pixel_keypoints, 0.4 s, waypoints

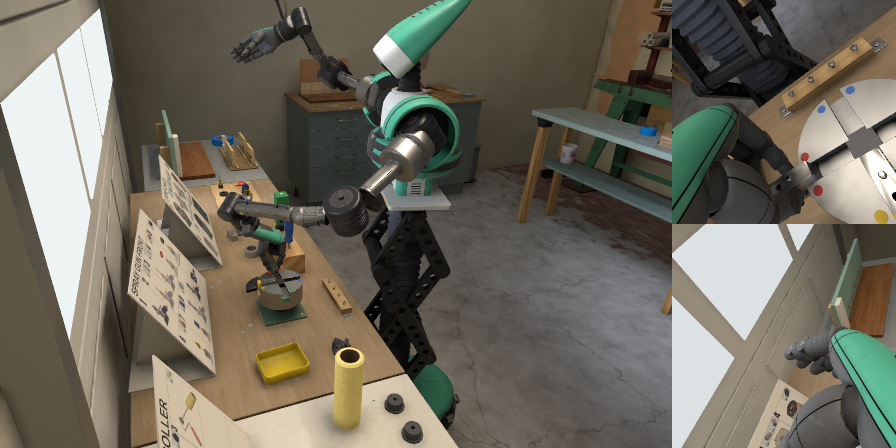R -307 -542 1502, -74 65 -20, -49 -30 82, 96, tips 15 -12 123, 21 106 124, 4 106 125, -13 107 122, -28 104 102. L -180 118 1365, -3 89 45, -92 16 -36, 4, tips 15 -33 124, 16 -59 126, 6 -45 63, -10 -43 56, -22 -42 51. Base. Camera 832, 3 -89 -45

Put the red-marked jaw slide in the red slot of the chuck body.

R432212500 L436505500432561499442559501t500502500i500498500m500500500r500500499l501501500 B500500500
